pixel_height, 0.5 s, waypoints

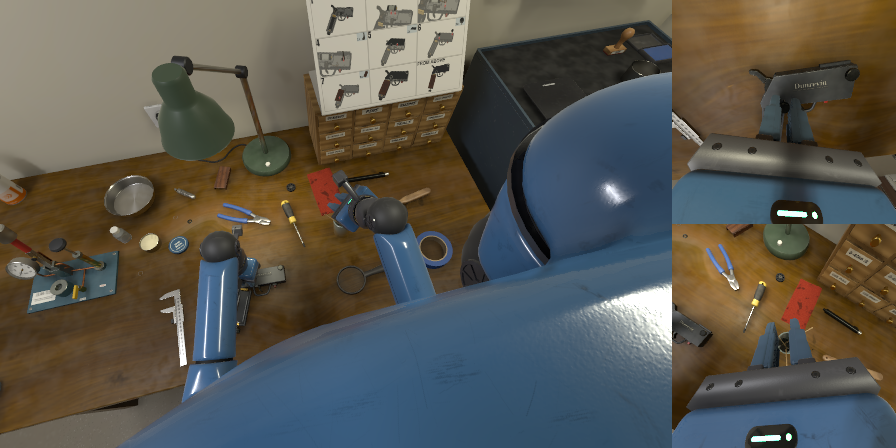R 3 667 400, -41 71 57, 60 -25 76, 19. L -241 823 249, 0 100 0, 99 0 -15, 14. Base. Head -29 63. Camera 872, 0 89 46, 100 0 0

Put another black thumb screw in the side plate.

R336202205 L247280043500500500495 B500500500 E500500
